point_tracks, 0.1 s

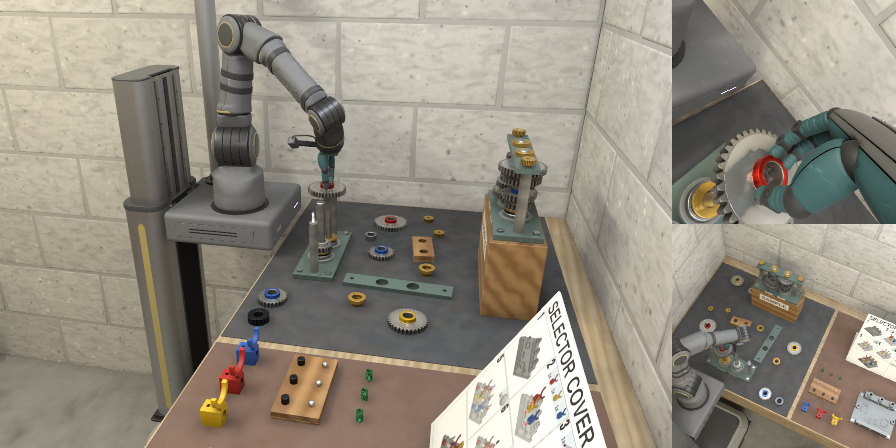R -21 -102 1372, 0 91 41, 10 -41 91, 26, tips 13 19 104, 22 58 105, 5 58 105. Base. Camera 1478, 0 -91 -41
0: (325.8, 132.4, 1.323)
1: (325.2, 184.1, 1.351)
2: (327.3, 177.7, 1.392)
3: (0.013, 0.019, 0.104)
4: (0.022, 0.058, 0.105)
5: (0.005, 0.058, 0.105)
base: (0.000, 0.000, 0.000)

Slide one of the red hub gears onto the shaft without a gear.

0: (326.1, 136.1, 1.326)
1: (325.8, 186.5, 1.361)
2: (327.2, 182.0, 1.389)
3: (0.018, 0.054, 0.089)
4: (0.017, 0.038, 0.098)
5: (0.005, 0.040, 0.098)
